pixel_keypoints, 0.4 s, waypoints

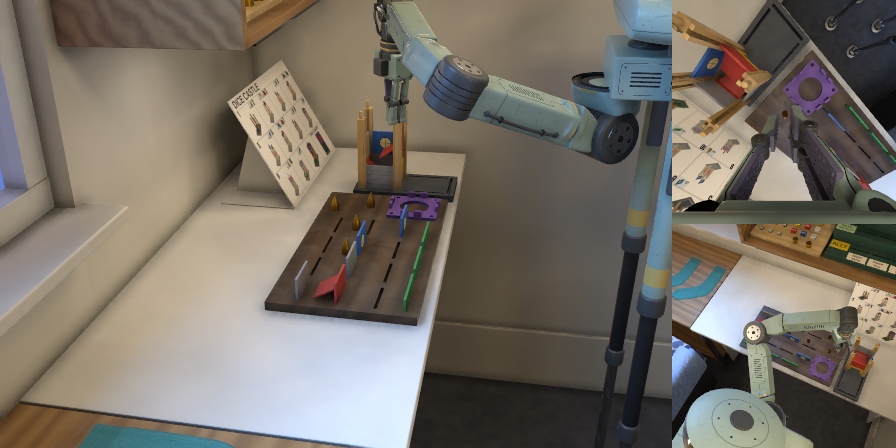R 133 -252 1772, 2 90 44, 52 36 -77, 14. Base. Camera 770, -3 -90 -43

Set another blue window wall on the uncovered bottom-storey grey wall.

R562320467555396465569400470 B500500500
